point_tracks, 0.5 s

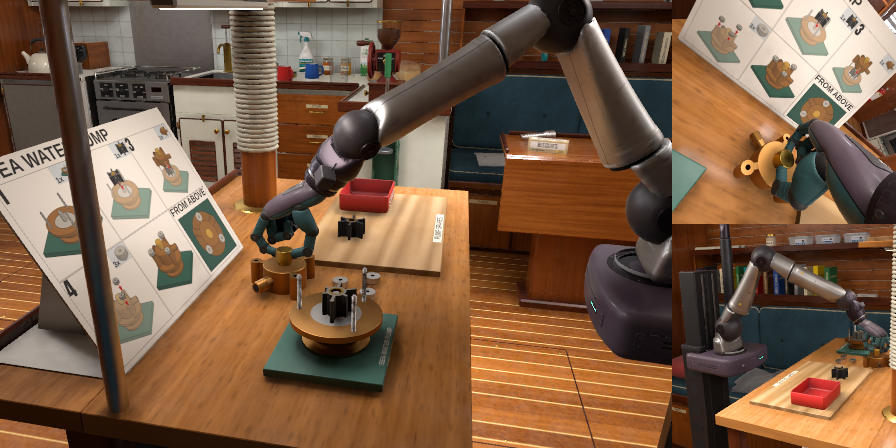R -82 56 927, -1 93 36, -98 -8 19, 11, tips 17 30 108, 17 67 109, 6 45 63, -10 43 56, -22 42 51. Base. Camera 432, 1 -93 -36
0: (283.3, 187.6, 0.883)
1: (294.0, 258.0, 0.924)
2: (276.1, 256.2, 0.930)
3: (0.017, 0.030, 0.108)
4: (0.017, 0.067, 0.109)
5: (0.006, 0.045, 0.063)
6: (-0.010, 0.043, 0.056)
7: (-0.022, 0.042, 0.051)
base: (0.000, 0.000, 0.000)

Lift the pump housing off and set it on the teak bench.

0: (283.5, 187.3, 0.883)
1: (297.1, 258.1, 0.922)
2: (273.5, 255.7, 0.930)
3: (0.017, 0.021, 0.108)
4: (0.017, 0.075, 0.109)
5: (0.006, 0.045, 0.064)
6: (-0.011, 0.043, 0.057)
7: (-0.022, 0.041, 0.052)
